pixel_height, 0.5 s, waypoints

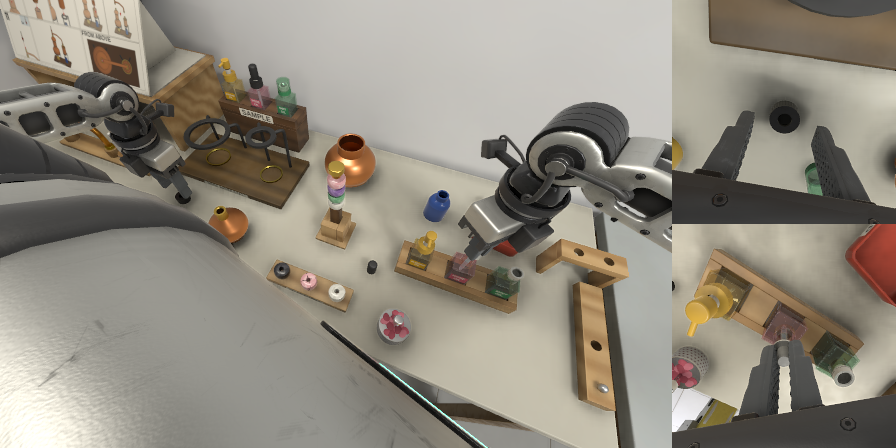R 223 385 202, 0 100 0, 92 0 39, 10. L -349 458 393, 0 100 0, 88 0 -47, 51. Base. Head 37 57. Camera 502, 0 84 54, 100 0 0

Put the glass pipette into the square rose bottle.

R474252104500500500497 B500500500
